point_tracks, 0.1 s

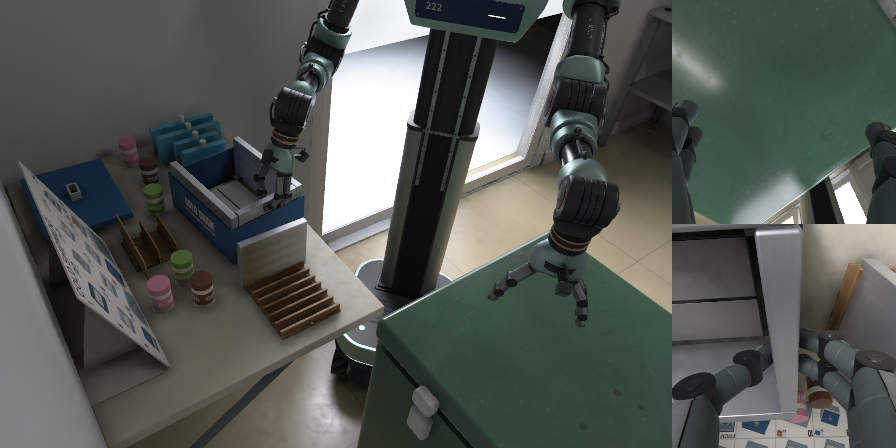R -162 -53 1292, -30 85 42, 68 50 -54, 12, tips 0 -14 145, 12 15 146, -12 15 146. L 354 141 967, -7 75 66, -96 -23 16, 126, tips 0 75 145, 12 -74 147, -12 -74 147. Base. Camera 1806, 7 -75 -66
0: (279.0, 154.0, 1.241)
1: (261.7, 197.2, 1.301)
2: (270.0, 203.8, 1.283)
3: (0.000, -0.014, 0.145)
4: (0.012, 0.015, 0.146)
5: (-0.012, 0.015, 0.146)
10: (559.5, 255.1, 0.888)
11: (494.6, 293.3, 0.979)
12: (579.5, 314.1, 0.956)
13: (0.000, 0.075, 0.145)
14: (0.012, -0.074, 0.147)
15: (-0.012, -0.074, 0.147)
base: (0.000, 0.000, 0.000)

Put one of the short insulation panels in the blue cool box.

0: (278.8, 154.4, 1.242)
1: (263.1, 198.7, 1.298)
2: (268.4, 202.9, 1.287)
3: (0.000, -0.015, 0.145)
4: (0.012, 0.016, 0.146)
5: (-0.012, 0.016, 0.146)
10: (559.4, 255.2, 0.888)
11: (494.5, 293.4, 0.979)
12: (579.4, 314.2, 0.956)
